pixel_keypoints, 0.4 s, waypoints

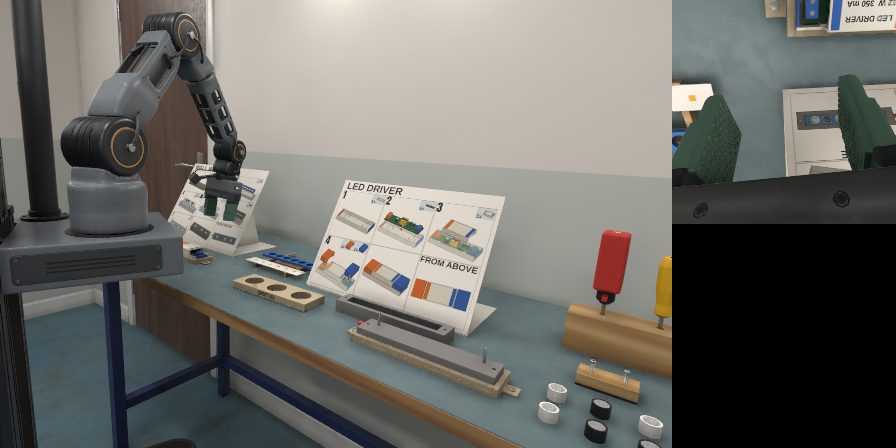R -344 -29 1188, -19 98 8, -86 -20 46, 67. Base. Camera 351, 5 -98 -19

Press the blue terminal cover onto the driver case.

R410425494406490491396478514 B500500500
